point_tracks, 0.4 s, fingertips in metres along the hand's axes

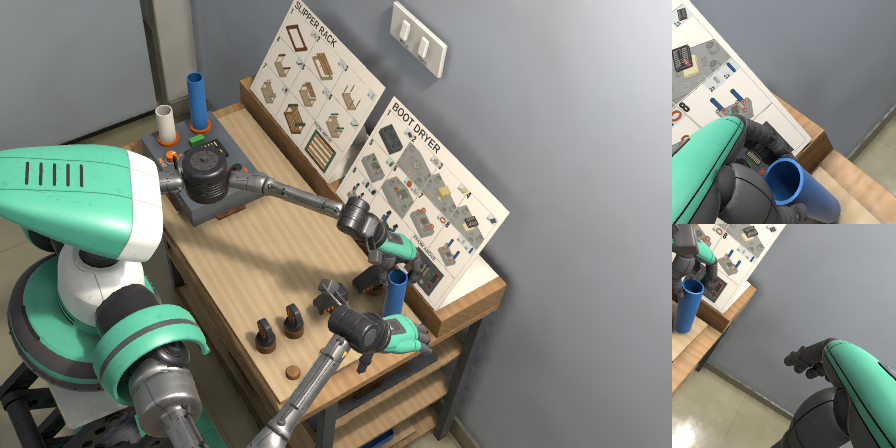R 96 235 1458, -5 63 77, 84 -39 38, 96, tips 15 -12 123, 21 106 124, 4 106 125, -13 107 122, -28 104 102. L 139 125 1766, -1 75 66, -97 15 -18, 35, tips 15 -18 124, 24 -68 125, 6 -68 125, -10 -40 64, -21 -39 57. Base. Camera 2378, 5 -63 -77
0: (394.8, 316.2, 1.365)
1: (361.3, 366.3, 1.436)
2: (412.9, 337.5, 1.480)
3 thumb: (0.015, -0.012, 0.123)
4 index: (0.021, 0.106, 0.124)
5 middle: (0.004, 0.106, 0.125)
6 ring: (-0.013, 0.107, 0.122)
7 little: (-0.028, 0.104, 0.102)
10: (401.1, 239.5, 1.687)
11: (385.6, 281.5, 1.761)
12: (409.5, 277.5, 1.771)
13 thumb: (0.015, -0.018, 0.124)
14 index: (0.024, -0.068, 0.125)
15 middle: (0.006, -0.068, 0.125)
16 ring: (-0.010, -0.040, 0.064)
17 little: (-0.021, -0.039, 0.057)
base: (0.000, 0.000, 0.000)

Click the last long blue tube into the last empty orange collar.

0: (394.7, 316.2, 1.365)
1: (361.3, 366.4, 1.436)
2: (412.9, 337.6, 1.480)
10: (402.4, 225.3, 1.653)
11: (390.0, 268.3, 1.728)
12: (407.8, 265.3, 1.736)
13 thumb: (0.018, -0.045, 0.117)
14 index: (0.022, -0.055, 0.122)
15 middle: (0.006, -0.053, 0.120)
16 ring: (-0.010, -0.040, 0.059)
17 little: (-0.020, -0.040, 0.054)
